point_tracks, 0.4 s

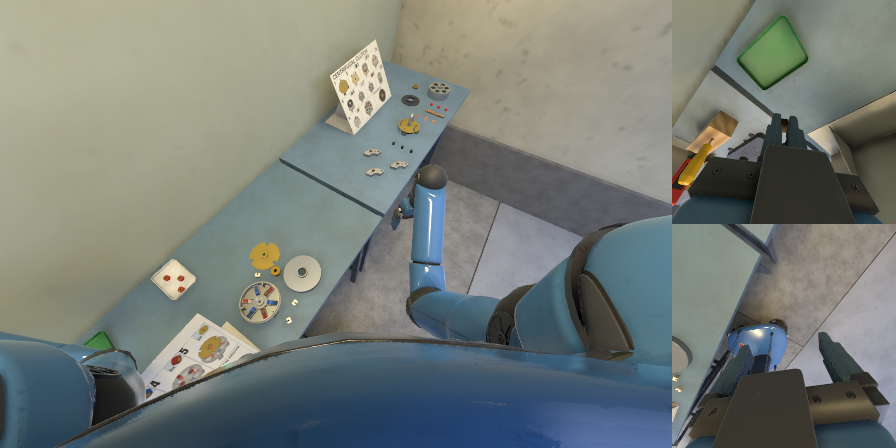R 246 -3 832, 0 50 86, 99 -14 8, 94. L -740 365 614, 1 68 73, 100 -5 3, 11. Base. Camera 895, 0 -51 -86
0: (418.4, 201.4, 0.728)
1: (391.7, 224.5, 0.827)
2: (424.2, 219.7, 0.837)
10: (-13.5, 356.5, 0.526)
11: (43.6, 369.7, 0.614)
12: (30.8, 370.5, 0.613)
base: (0.000, 0.000, 0.000)

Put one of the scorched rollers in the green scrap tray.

0: (418.7, 201.4, 0.729)
1: (391.9, 224.5, 0.828)
2: (424.4, 219.7, 0.837)
10: (35.5, 346.7, 0.615)
11: (67.9, 361.2, 0.700)
12: (65.0, 355.8, 0.707)
